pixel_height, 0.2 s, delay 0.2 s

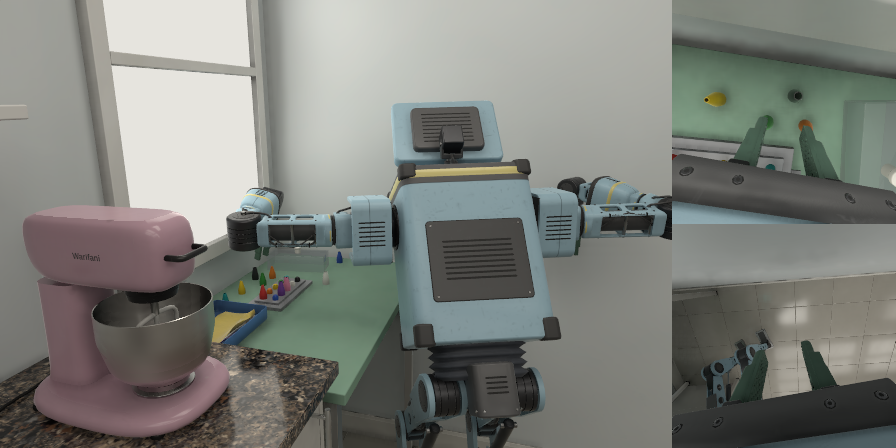R 745 493 1540, 0 100 0, 98 0 -19, 42. L -275 505 1641, -23 97 12, 42 -1 91, 41. Base. Camera 609, -1 24 97, 100 3 0

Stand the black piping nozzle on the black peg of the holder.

R566250116 L258259076499492500500
